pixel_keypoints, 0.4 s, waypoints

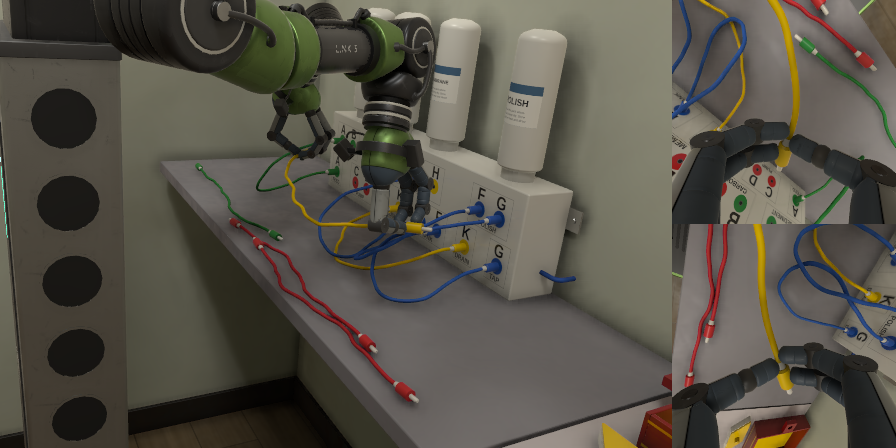R 94 7 882, 25 83 50, 53 -55 65, 3, tips 0 -13 129, 12 4 131, -12 11 131. L -59 -123 1218, 11 92 38, -92 -5 39, 3, tips 0 13 128, 12 -4 131, -12 -11 130. Base. Camera 436, 9 -94 -34

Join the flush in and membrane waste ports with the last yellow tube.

R555373557566487564569476561t500505497i500496498m500495498 L499324527497414528504417527t500496497i500505497m500505498 B500500500
